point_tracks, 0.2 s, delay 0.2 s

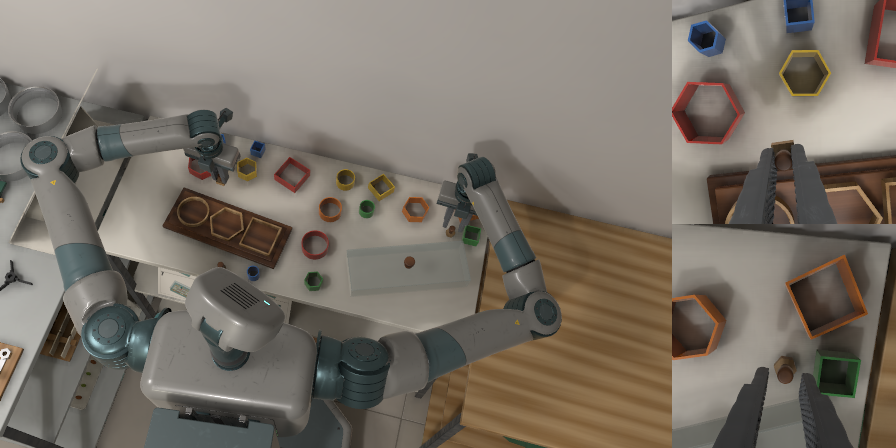R 311 1 1756, -4 44 90, 95 29 -9, 30. L -306 -126 1759, -1 35 94, 94 31 -11, 16. Base. Camera 1633, 4 -43 -90
0: (462.6, 202.2, 1.648)
1: (443.6, 220.6, 1.759)
2: (462.1, 226.0, 1.754)
10: (212.2, 154.9, 1.646)
11: (225.7, 177.4, 1.757)
12: (213.3, 173.3, 1.760)
base: (0.000, 0.000, 0.000)

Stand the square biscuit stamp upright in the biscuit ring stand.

0: (463.1, 202.7, 1.648)
1: (444.2, 220.6, 1.759)
2: (462.6, 226.1, 1.754)
10: (237.0, 187.7, 1.612)
11: (248.7, 208.7, 1.722)
12: (237.5, 204.6, 1.726)
